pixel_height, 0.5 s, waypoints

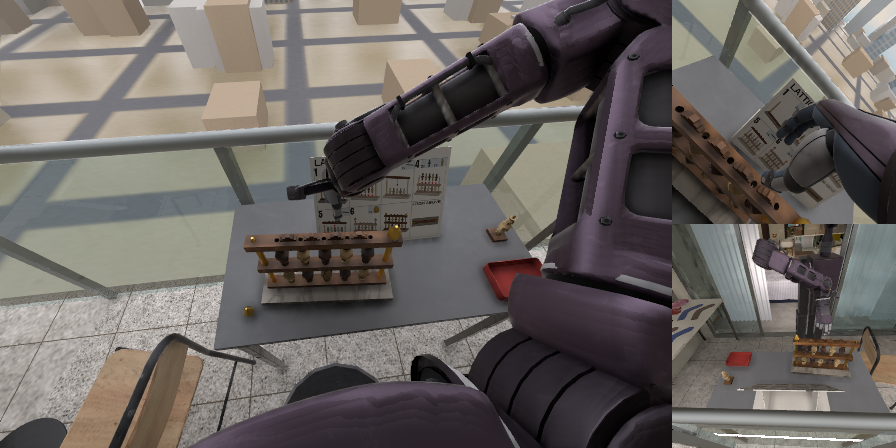R -5 368 304, 1 100 -8, -20 8 98, 41, tips 13 13 104, 20 65 105, 6 66 105, -8 34 55, -18 33 50. Base. Head -15 54. Camera 722, 0 81 58, 100 0 0

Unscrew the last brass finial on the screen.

R332206355500500500499t500499500i500501500m500500500r500500500l501500499 B483441402
